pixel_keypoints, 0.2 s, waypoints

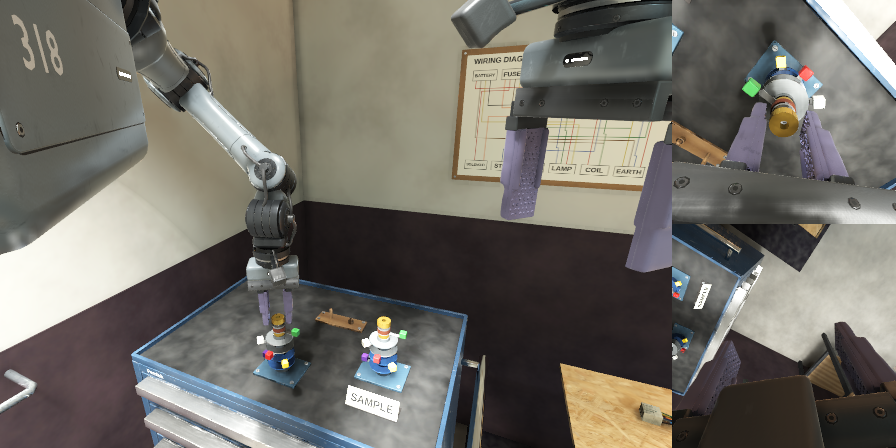R 173 -1 258, 2 94 33, 31 31 -90, 94. L -118 186 716, 2 95 33, -100 5 -8, 34. Base. Camera 542, -3 -94 -33

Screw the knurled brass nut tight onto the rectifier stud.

R773223501 L436555501431644476451626524 B500500500
